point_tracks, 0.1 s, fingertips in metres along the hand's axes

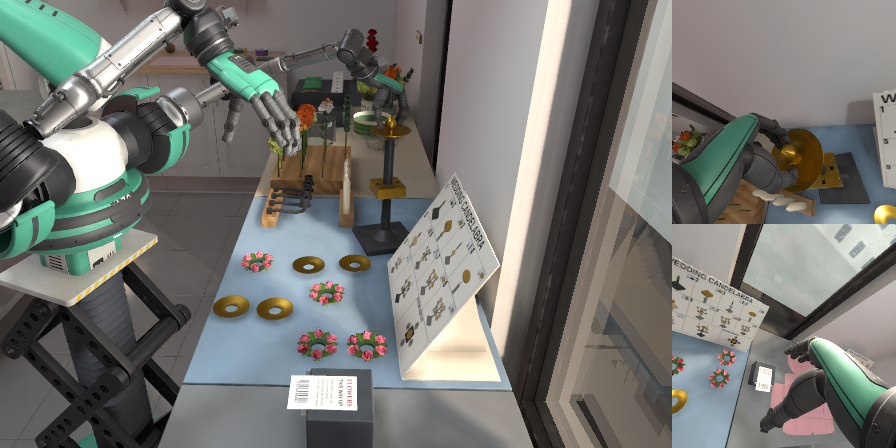R -120 -133 842, -1 89 46, 94 17 -29, 96, tips 15 -12 123, 21 106 124, 4 106 125, -13 107 122, -28 104 102. L 136 -260 1353, 3 88 47, -85 27 -46, 38, tips 15 -21 124, 24 -74 126, 7 -74 125, -10 -40 63, -21 -39 58. Base. Camera 743, 1 -89 -46
0: (254.9, 61.3, 0.787)
1: (227.0, 134.8, 0.859)
2: (292.9, 143.6, 0.826)
3 thumb: (0.015, -0.012, 0.123)
4 index: (0.021, 0.106, 0.124)
5 middle: (0.004, 0.106, 0.125)
6 ring: (-0.013, 0.107, 0.122)
7 little: (-0.028, 0.104, 0.102)
10: (389.2, 73.0, 1.297)
11: (379.3, 123.0, 1.340)
12: (397.5, 118.8, 1.367)
13 thumb: (0.015, -0.021, 0.124)
14 index: (0.024, -0.074, 0.126)
15 middle: (0.007, -0.074, 0.125)
16 ring: (-0.010, -0.040, 0.063)
17 little: (-0.021, -0.039, 0.058)
base: (0.000, 0.000, 0.000)

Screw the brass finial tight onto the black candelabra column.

0: (255.0, 61.4, 0.787)
1: (227.1, 134.9, 0.860)
2: (293.0, 143.7, 0.826)
10: (390.7, 73.9, 1.294)
11: (383.9, 124.8, 1.331)
12: (393.9, 118.3, 1.374)
16 ring: (-0.010, -0.041, 0.065)
17 little: (-0.021, -0.039, 0.060)
